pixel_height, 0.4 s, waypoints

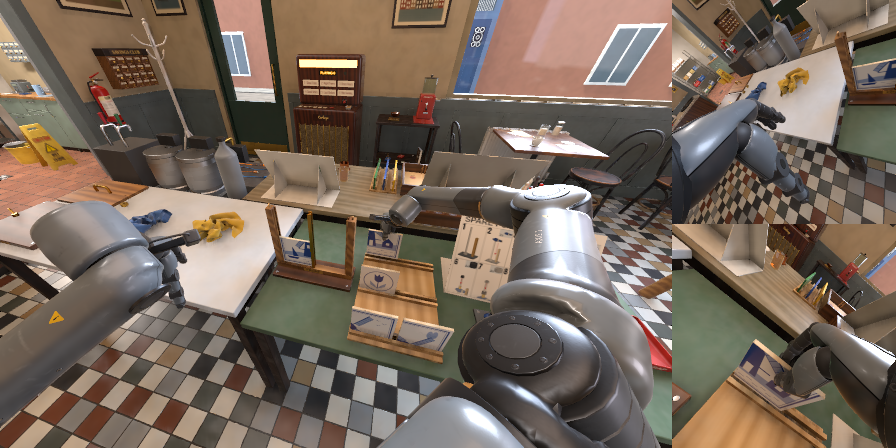R 190 572 668, -7 100 3, 15 -2 99, 2, tips 16 36 123, 24 55 125, 6 54 124, -13 51 121. L -321 365 291, 0 100 0, 53 0 -85, 96, tips 17 13 122, 29 -106 123, 6 -107 125, -18 -107 121. Base. Head -32 38. Camera 726, 0 61 79, 100 0 0

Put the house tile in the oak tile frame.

R384230175500500500498t505535482i498479490m500490495r501494497 L176278361 B500500500 E501500
